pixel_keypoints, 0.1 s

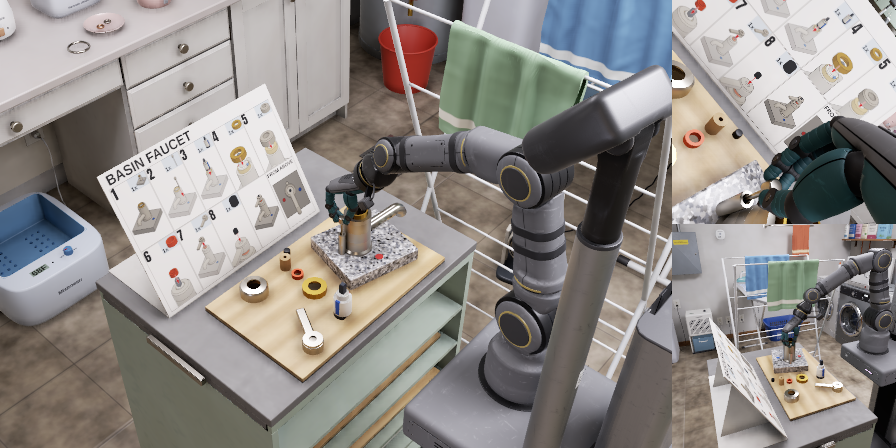R 12 -13 1644, 0 75 66, -81 -39 45, 6, tips 14 29 104, 20 48 105, 6 49 105. Base. Camera 1212, 0 -75 -66

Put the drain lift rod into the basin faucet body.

R505416501510492501501487500t500507498i499497499m499497499 B500500500
